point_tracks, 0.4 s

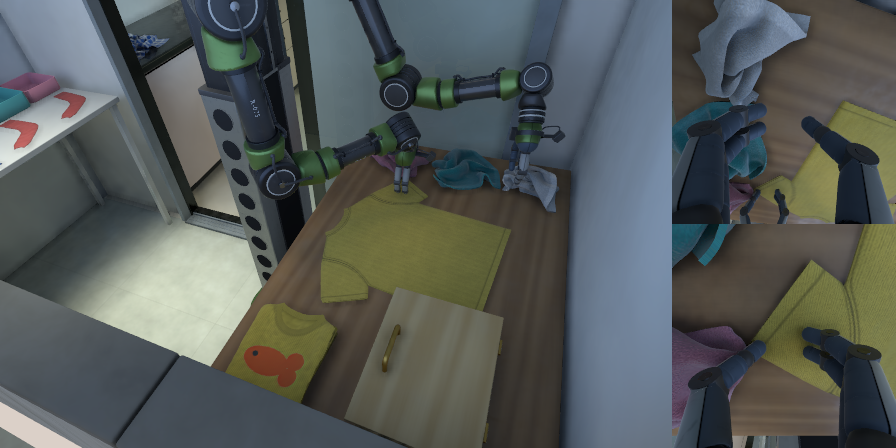R 206 -124 1256, 7 72 69, -31 68 -67, 40, tips 0 -29 145, 12 28 146, -12 28 146. L 488 -139 1113, 7 72 69, -24 68 -69, 38, tips 0 28 145, 12 -27 146, -12 -27 146. Base. Camera 813, -7 -72 -69
0: (404.8, 149.0, 1.173)
1: (404.9, 176.3, 1.276)
2: (401.0, 188.3, 1.236)
3: (0.000, -0.029, 0.145)
4: (0.012, 0.028, 0.146)
5: (-0.012, 0.028, 0.146)
10: (527.5, 132.6, 1.030)
11: (517.0, 178.0, 1.093)
12: (515.7, 165.1, 1.133)
13: (0.000, 0.028, 0.145)
14: (0.012, -0.027, 0.146)
15: (-0.012, -0.027, 0.146)
base: (0.000, 0.000, 0.000)

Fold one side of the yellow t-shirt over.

0: (404.7, 150.8, 1.173)
1: (403.5, 181.9, 1.263)
2: (402.2, 185.9, 1.250)
3: (0.000, -0.002, 0.136)
4: (0.012, 0.007, 0.141)
5: (-0.012, 0.007, 0.141)
10: (527.6, 132.6, 1.030)
11: (517.2, 178.1, 1.093)
12: (515.8, 165.1, 1.133)
13: (0.000, 0.029, 0.145)
